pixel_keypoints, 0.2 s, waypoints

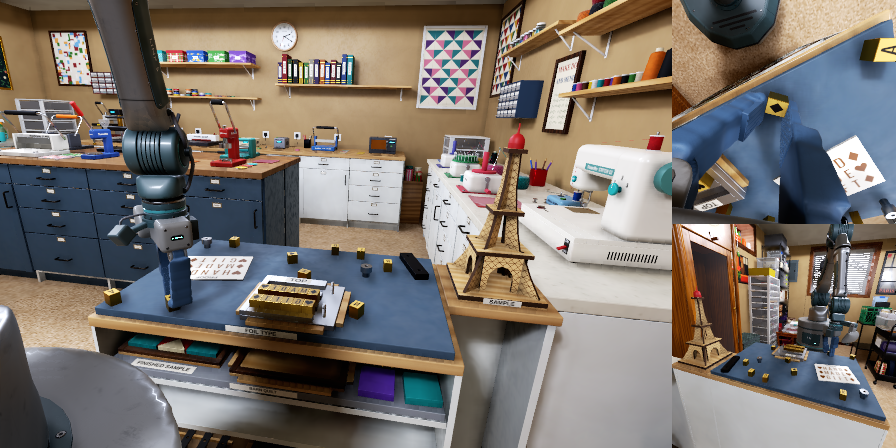R -280 124 603, -3 95 30, -61 -26 75, 21. Base. Camera 340, 3 -95 -30

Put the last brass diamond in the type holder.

R331481483342587488336575482 B500500500
